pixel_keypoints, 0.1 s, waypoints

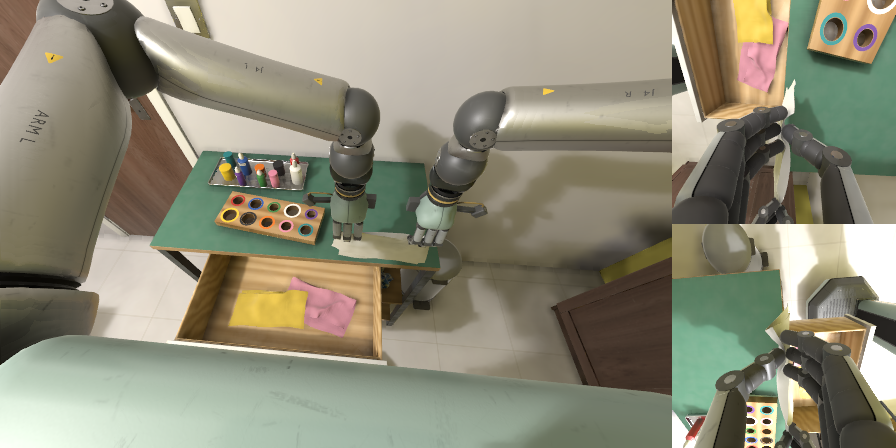R 203 28 607, 0 56 83, -8 83 -56, 0, tips 0 -8 144, 23 5 145, 0 9 147, -23 5 145. L 29 15 616, 1 56 83, 9 -83 55, 0, tips 0 7 144, 23 -5 145, 0 -11 147, -23 -5 145. Base. Head 5 56. Camera 1491, 0 -56 -83

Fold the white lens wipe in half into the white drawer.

R601489465584527472585542464t500505498i500500500m500495499r500500500 L511480463510518472510533465t500495498i500499501m500506498r500500500 B500499500 E497499
